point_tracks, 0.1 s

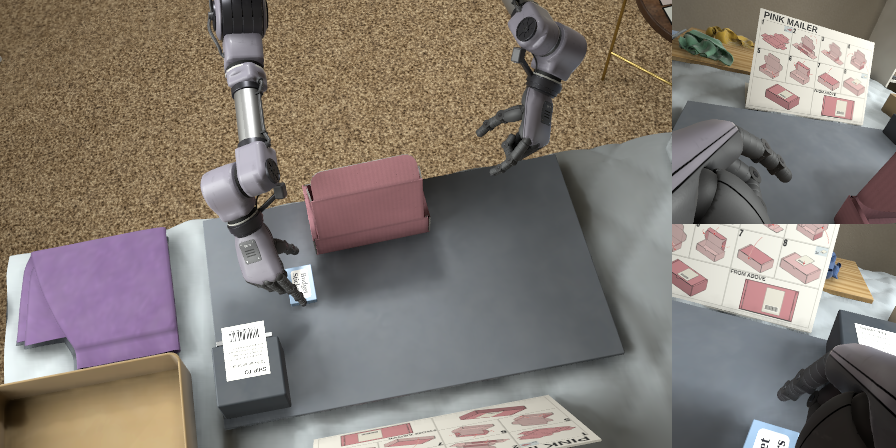R -76 98 1617, 48 37 79, 7 89 -46, 64, tips 15 -8 124, 25 97 127, 5 44 74, -11 40 66, -27 38 59. L 287 -135 1618, -69 48 54, -27 -86 43, 50, tips 15 -2 124, 24 -91 126, 5 -43 75, -11 -40 66, -27 -38 60. Base. Camera 2216, -9 -48 -87
0: (258.3, 253.4, 1.522)
1: (292.8, 255.5, 1.637)
2: (295.1, 296.8, 1.598)
3: (0.015, -0.008, 0.124)
4: (0.025, 0.097, 0.127)
5: (0.005, 0.044, 0.074)
6: (-0.011, 0.040, 0.066)
7: (-0.027, 0.038, 0.059)
10: (543.2, 114.5, 1.553)
11: (483.6, 134.8, 1.633)
12: (496.8, 166.0, 1.603)
13: (0.015, -0.002, 0.124)
14: (0.024, -0.091, 0.126)
15: (0.005, -0.043, 0.075)
16: (-0.011, -0.040, 0.066)
17: (-0.027, -0.038, 0.060)
base: (0.000, 0.000, 0.000)

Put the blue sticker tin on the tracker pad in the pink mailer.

0: (258.5, 252.8, 1.522)
1: (293.0, 254.9, 1.637)
2: (295.2, 296.3, 1.598)
3: (0.015, -0.007, 0.124)
4: (0.026, 0.101, 0.126)
6: (-0.012, 0.041, 0.065)
10: (543.3, 114.5, 1.553)
11: (483.7, 134.7, 1.633)
12: (496.9, 166.1, 1.603)
16: (-0.011, -0.040, 0.067)
17: (-0.027, -0.037, 0.059)
